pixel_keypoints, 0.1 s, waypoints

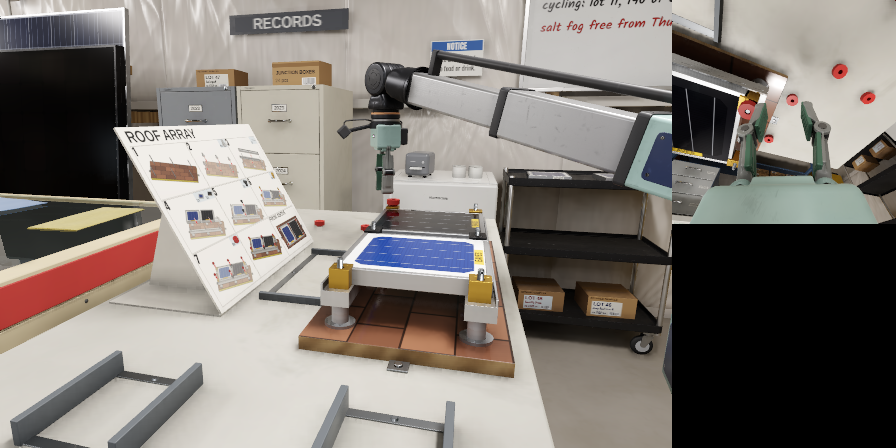R 108 -86 1048, 0 98 22, -14 -21 97, 44. Base. Camera 1157, 0 -98 -22

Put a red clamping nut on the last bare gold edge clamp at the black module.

R541371539543451540538446537
